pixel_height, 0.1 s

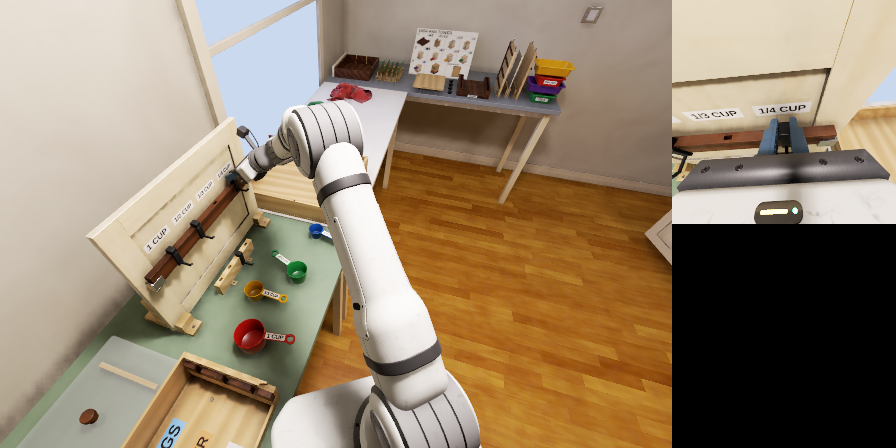R -317 551 734, -79 56 25, 30 1 95, 15. Base. Camera 838, 0 72 69, 100 0 0

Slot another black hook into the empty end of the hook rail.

R231176282500500500485 B500500500
